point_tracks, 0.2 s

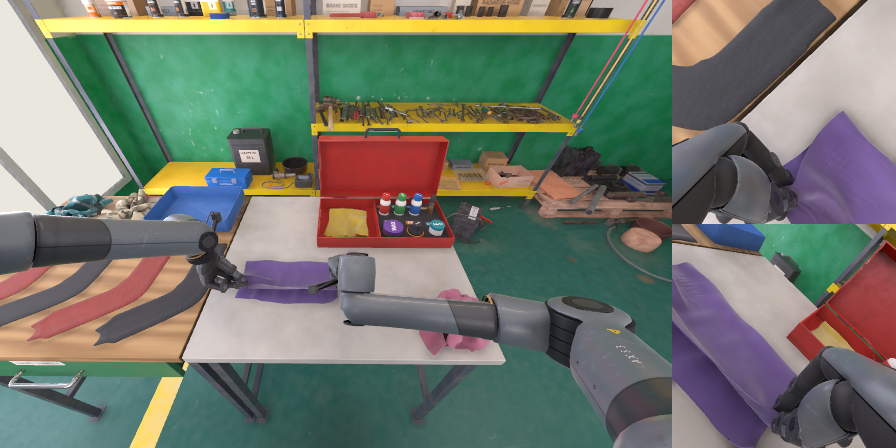R 5 170 698, 0 74 68, -19 -66 72, 0, tips 17 45 123, 24 53 126, 6 42 122, -14 43 56. L -267 163 709, 74 53 40, 66 -52 -54, 0, tips 19 -46 123, 24 -55 126, 6 -40 120, -14 -43 57. Base. Head 0 42. Camera 1461, 0 -74 -67
0: (336.8, 256.0, 0.617)
1: (337.3, 286.9, 0.691)
2: (335.9, 280.9, 0.706)
3: (0.017, 0.045, 0.123)
4: (0.024, 0.053, 0.126)
5: (0.006, 0.042, 0.122)
6: (-0.014, 0.043, 0.056)
10: (199.9, 260.5, 0.661)
11: (242.3, 279.2, 0.703)
12: (239.1, 282.0, 0.714)
13: (0.019, -0.046, 0.123)
14: (0.024, -0.055, 0.126)
15: (0.006, -0.040, 0.120)
16: (-0.014, -0.043, 0.057)
base: (0.000, 0.000, 0.000)
head: (0.001, 0.734)

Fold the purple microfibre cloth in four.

0: (336.9, 257.1, 0.617)
1: (337.5, 288.0, 0.691)
2: (336.0, 281.9, 0.706)
3: (0.022, 0.076, 0.105)
4: (0.022, 0.030, 0.115)
5: (0.006, 0.031, 0.114)
6: (-0.013, 0.043, 0.056)
10: (199.7, 261.2, 0.660)
11: (242.2, 279.9, 0.702)
12: (238.9, 282.7, 0.713)
13: (0.022, -0.077, 0.105)
14: (0.022, -0.030, 0.115)
15: (0.006, -0.031, 0.114)
16: (-0.013, -0.042, 0.057)
head: (-0.001, 0.734)
